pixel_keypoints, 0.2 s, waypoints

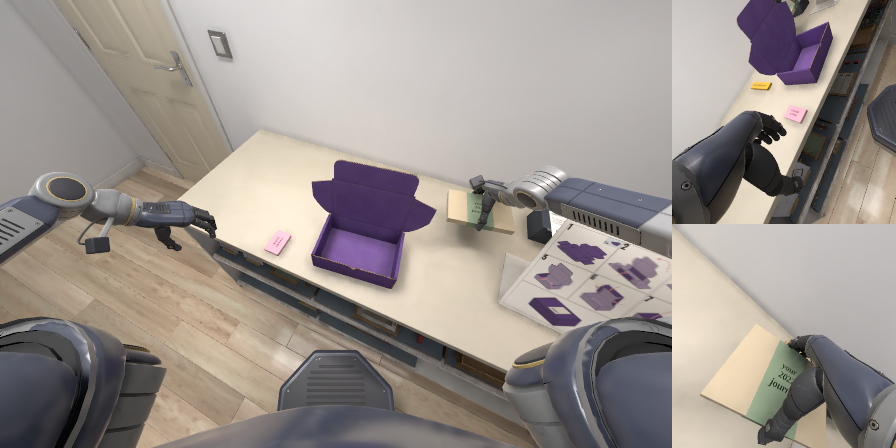R 428 -45 678, 1 57 82, 30 -79 54, 96, tips 15 -25 117, 21 112 121, 4 110 123, -12 110 120, -29 105 102. L -363 41 575, 0 59 81, -87 40 -29, 68, tips 15 -5 124, 21 -88 125, 4 -88 125, -12 -89 122, -27 -91 109. Base. Head 0 54. Camera 653, 0 -59 -81

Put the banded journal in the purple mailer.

R662432501t496512504i499481505m500494501r500491502l500500500 L330478501342532503375512499t500500500i500500500m500500500r500500500l500500500 B500500500 E500499
